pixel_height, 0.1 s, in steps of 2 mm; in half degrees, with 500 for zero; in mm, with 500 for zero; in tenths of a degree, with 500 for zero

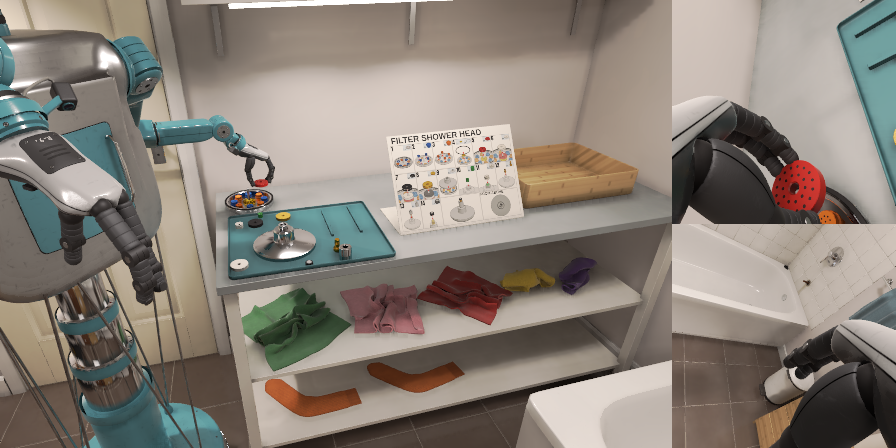R -228 236 363, 0 100 0, 88 0 -48, 96, tips 15 -12 123, 21 106 124, 4 106 125. L -268 560 1377, 1 100 0, -81 0 -59, 41, tips 15 -18 124, 24 -74 126, 7 -74 125. Base. Camera 1465, -1 47 88, 100 3 0

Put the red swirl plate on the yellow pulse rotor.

R109267614 L250179448500500500485t501484497i499508499m500508498 B500500500
